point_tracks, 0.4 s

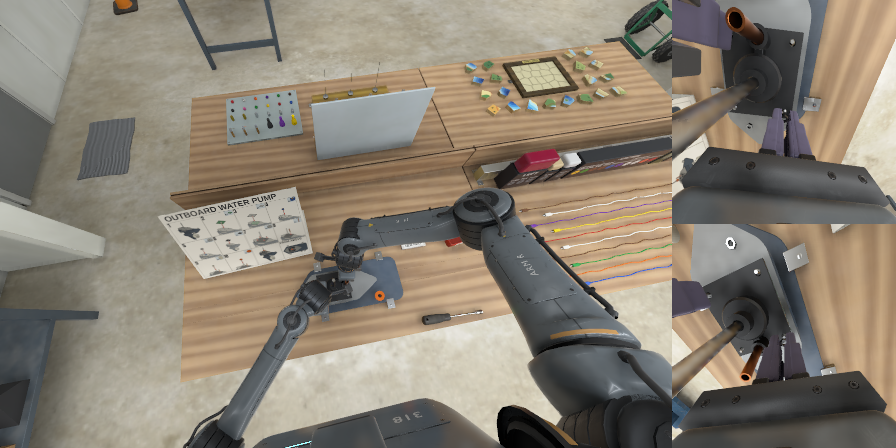R 30 170 862, -3 40 92, 0 -92 40, 9. L -47 257 828, 3 32 95, 10 94 -33, 9. Base. Head -12 69. Camera 967, 0 -36 -93
0: (346.0, 262.3, 0.752)
1: (343.6, 275.0, 0.856)
2: (343.5, 266.8, 0.868)
10: (317.8, 297.0, 0.715)
11: (321.6, 302.8, 0.824)
12: (321.0, 293.9, 0.833)
base: (0.000, 0.000, 0.000)
head: (-0.202, 1.200)

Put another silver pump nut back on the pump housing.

0: (345.9, 262.6, 0.756)
1: (342.6, 274.7, 0.860)
2: (344.5, 267.6, 0.871)
10: (317.9, 297.3, 0.718)
11: (320.6, 302.5, 0.828)
12: (322.2, 294.5, 0.836)
